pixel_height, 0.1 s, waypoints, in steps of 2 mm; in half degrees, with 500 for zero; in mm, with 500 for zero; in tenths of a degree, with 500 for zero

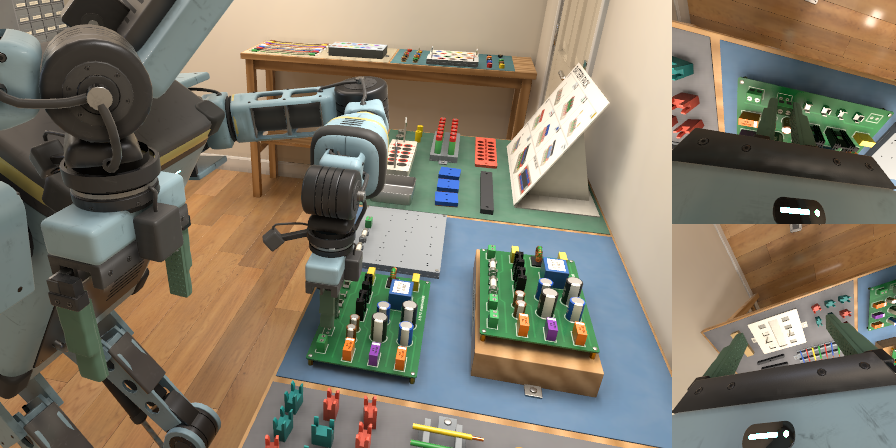R -166 305 385, 0 100 0, 33 0 94, 110. L 0 524 683, 0 100 0, 23 0 97, 19. Base. Camera 1423, 1 47 88, 100 -2 0

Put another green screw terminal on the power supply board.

R140319559 L329313449500501500494 B500500500
